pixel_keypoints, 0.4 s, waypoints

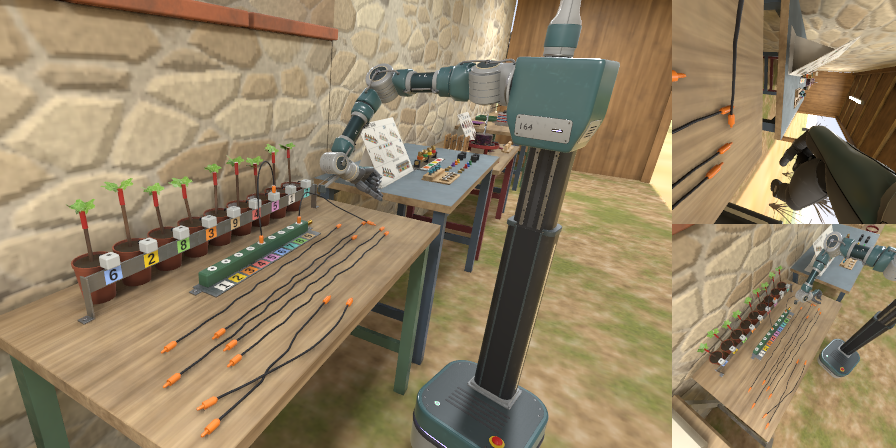R 150 -97 1406, 76 64 13, 17 -38 91, 10, tips 15 28 124, 15 65 125, 6 43 74, -10 40 66, -21 39 59. Base. Camera 558, 6 -93 -37

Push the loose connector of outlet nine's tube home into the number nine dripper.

R516423499542458503542456496t500500500i500500500m500500500r500500499l499500499 B433483499
